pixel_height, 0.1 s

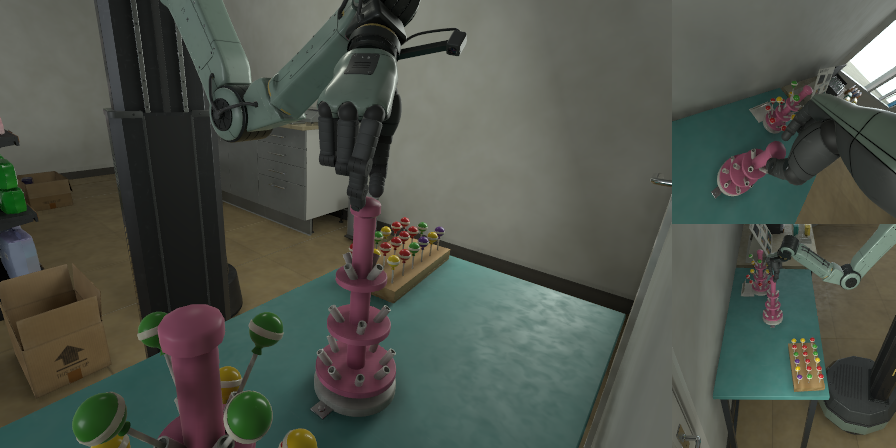R 40 122 452, 0 100 -1, -34 -1 -94, 24, tips 26 26 148, 20 86 149, 8 52 81, -14 49 72. Base. Camera 418, 1 35 94, 100 -3 0

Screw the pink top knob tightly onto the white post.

R370169314492490503505t493497501i500502501m500500507r500499506 B500500500
